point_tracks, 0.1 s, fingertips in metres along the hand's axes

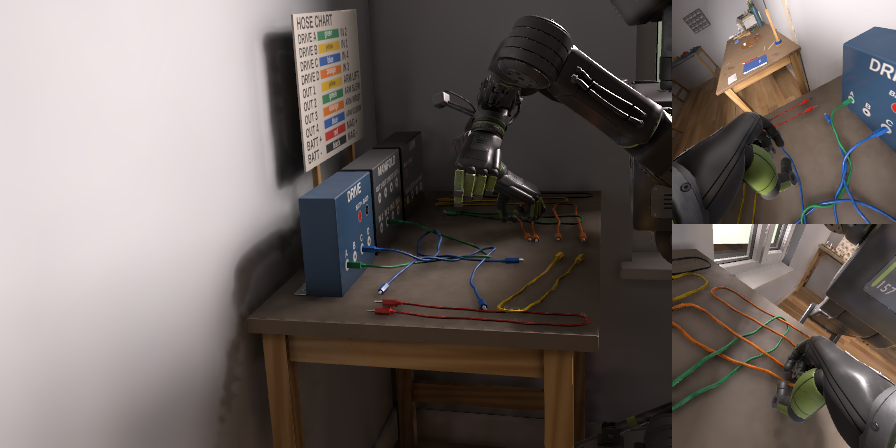R 412 2 1803, 11 90 43, 98 -3 -17, 6, tips 18 32 105, 18 61 106, 6 44 73, -10 41 65, -22 39 59. L 228 -34 1489, -15 93 33, 30 -27 91, 9, tips 18 -30 107, 18 -64 108, 7 -43 74, -10 -40 66, -21 -39 59. Base. Camera 504, -7 -96 -26
0: (519.8, 174.0, 1.751)
1: (514.3, 223.9, 1.805)
2: (526.2, 223.5, 1.801)
3 thumb: (0.018, 0.032, 0.105)
4 index: (0.018, 0.061, 0.106)
5 middle: (0.006, 0.044, 0.073)
6 ring: (-0.010, 0.041, 0.065)
7 little: (-0.022, 0.039, 0.059)
10: (472.5, 141.7, 1.449)
11: (460.4, 202.8, 1.502)
12: (457.9, 206.7, 1.475)
13 thumb: (0.018, -0.030, 0.107)
14 index: (0.018, -0.064, 0.108)
15 middle: (0.007, -0.043, 0.074)
16 ring: (-0.010, -0.040, 0.066)
17 little: (-0.021, -0.039, 0.059)
base: (0.000, 0.000, 0.000)

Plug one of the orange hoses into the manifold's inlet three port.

0: (519.7, 178.8, 1.755)
1: (515.5, 228.3, 1.809)
2: (524.7, 228.1, 1.805)
3 thumb: (0.018, 0.034, 0.105)
4 index: (0.018, 0.058, 0.106)
7 little: (-0.021, 0.039, 0.059)
10: (472.6, 141.8, 1.449)
11: (460.5, 202.9, 1.501)
12: (457.9, 206.9, 1.475)
13 thumb: (0.017, -0.029, 0.106)
14 index: (0.017, -0.064, 0.108)
15 middle: (0.006, -0.044, 0.073)
